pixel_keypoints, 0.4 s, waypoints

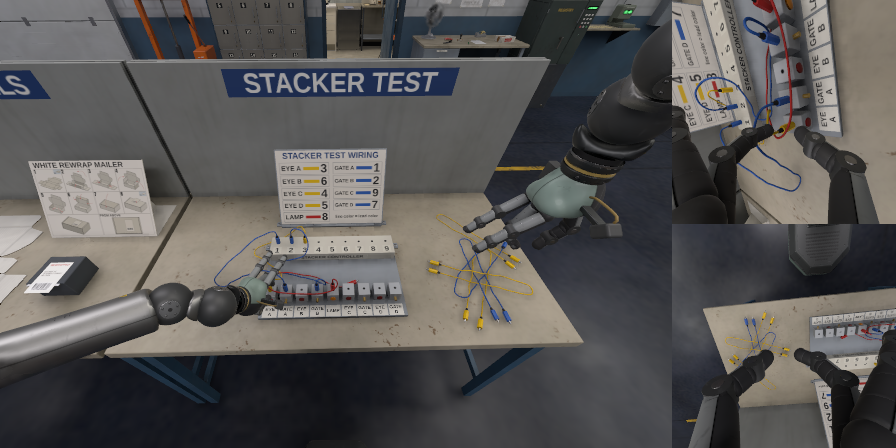R 346 32 469, 0 71 71, -100 0 0, 23, tips 0 -21 145, 23 103 129, 0 19 146, -23 103 129. L -191 191 746, 21 12 97, -25 97 -7, 23, tips 0 21 145, 23 -103 129, 0 -20 147, -23 -103 129. Base. Head 0 45. Camera 792, 0 -70 -71

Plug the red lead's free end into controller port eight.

R732445502703525501676525501t500500499i500500500m500500500r500500500 L418616595436618581441594581t500501500i500499499m500499500r500500500
